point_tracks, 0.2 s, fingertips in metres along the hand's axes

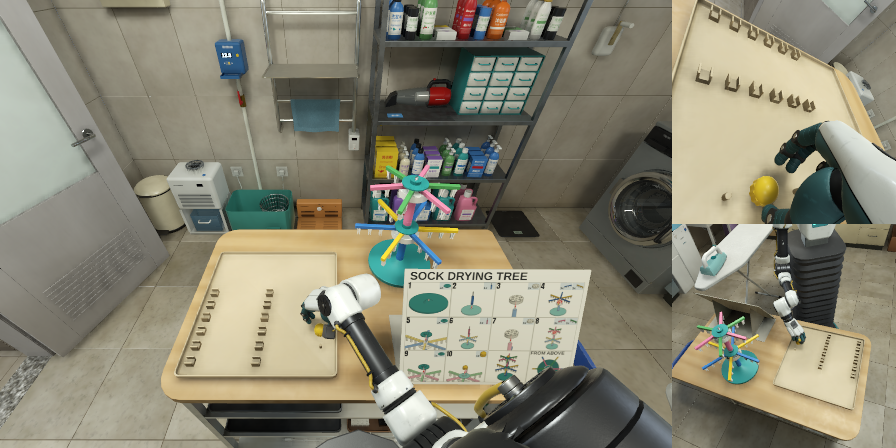R -45 268 804, 0 74 67, -86 -34 38, 43, tips 15 18 124, 24 76 126, 6 76 125, -10 40 66, -21 39 60. Base. Head -30 42. Camera 790, 0 -74 -67
0: (316.6, 295.9, 0.724)
1: (328.4, 326.9, 0.792)
2: (309.0, 316.3, 0.816)
3 thumb: (0.015, 0.018, 0.124)
4 index: (0.024, 0.076, 0.126)
5 middle: (0.006, 0.076, 0.125)
6 ring: (-0.010, 0.040, 0.066)
7 little: (-0.021, 0.039, 0.060)
base: (0.000, 0.000, 0.000)
head: (-0.524, 0.731)

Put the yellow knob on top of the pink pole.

0: (317.3, 302.1, 0.740)
1: (328.8, 331.9, 0.809)
2: (309.8, 321.3, 0.832)
4 index: (0.024, 0.077, 0.126)
5 middle: (0.006, 0.076, 0.126)
6 ring: (-0.010, 0.040, 0.065)
base: (0.000, 0.000, -0.001)
